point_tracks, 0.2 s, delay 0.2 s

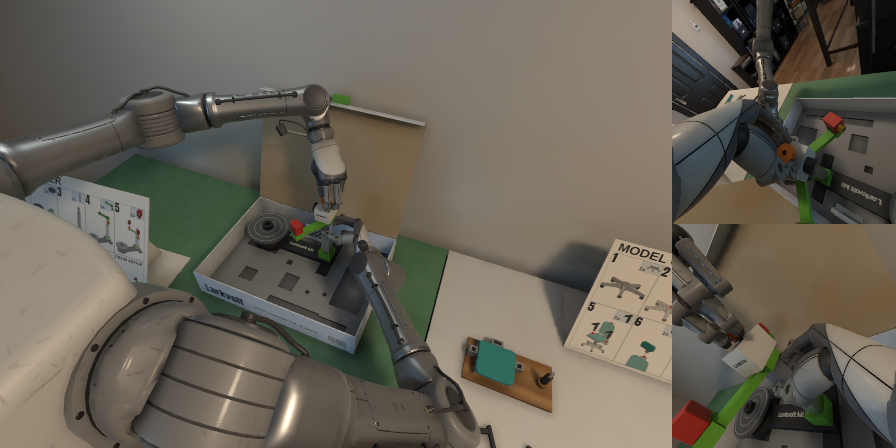R -24 11 978, -88 -14 44, 42 -65 63, 18, tips 16 34 134, 26 68 135, 8 68 135, -11 47 60. L -26 -64 903, -3 69 72, -43 -66 61, 29, tips 15 -29 134, 26 -74 135, 7 -75 135, -12 -47 60. Base. Camera 1678, 2 -70 -72
0: (366.3, 233.5, 0.924)
1: (323.4, 231.4, 0.966)
2: (329.4, 222.4, 0.990)
3: (0.016, 0.034, 0.134)
4: (0.026, 0.068, 0.135)
5: (0.008, 0.068, 0.135)
6: (-0.011, 0.047, 0.060)
10: (325.0, 159.8, 0.817)
11: (320.8, 192.3, 0.919)
12: (328.8, 204.2, 0.888)
13: (0.015, -0.029, 0.134)
14: (0.026, -0.074, 0.135)
15: (0.007, -0.075, 0.135)
16: (-0.012, -0.047, 0.060)
base: (0.000, 0.000, 0.000)

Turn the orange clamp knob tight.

0: (366.3, 233.4, 0.924)
1: (324.6, 229.6, 0.970)
2: (328.3, 224.0, 0.985)
3: (0.016, 0.065, 0.121)
4: (0.024, 0.055, 0.130)
5: (0.006, 0.053, 0.129)
10: (324.1, 160.0, 0.817)
11: (312.8, 195.6, 0.910)
12: (335.5, 201.1, 0.897)
13: (0.014, -0.022, 0.134)
14: (0.026, -0.080, 0.135)
15: (0.007, -0.080, 0.135)
16: (-0.010, -0.045, 0.068)
